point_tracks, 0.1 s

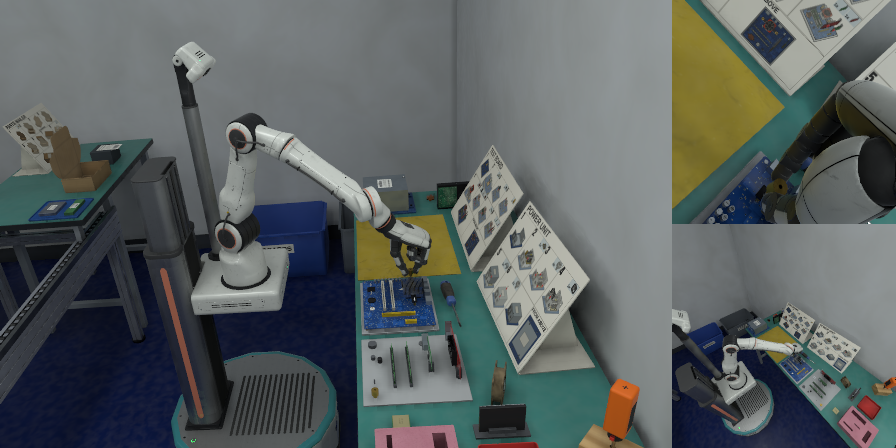R 229 138 1834, 9 89 45, 96 -19 19, 2, tips 22 48 176, 23 81 178, 9 63 89, -14 60 80, -31 59 73. Base. Camera 1048, -9 -88 -46
0: (408.8, 233.6, 1.780)
1: (406.6, 268.9, 1.832)
2: (413.4, 267.3, 1.836)
3: (0.022, 0.048, 0.176)
4: (0.023, 0.081, 0.178)
5: (0.009, 0.063, 0.089)
6: (-0.014, 0.060, 0.080)
7: (-0.031, 0.059, 0.073)
base: (0.000, 0.000, 0.000)

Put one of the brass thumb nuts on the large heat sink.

0: (408.8, 234.4, 1.781)
1: (406.9, 269.5, 1.834)
2: (413.0, 268.2, 1.837)
3: (0.022, 0.061, 0.173)
4: (0.025, 0.069, 0.174)
6: (-0.014, 0.060, 0.079)
7: (-0.030, 0.059, 0.073)
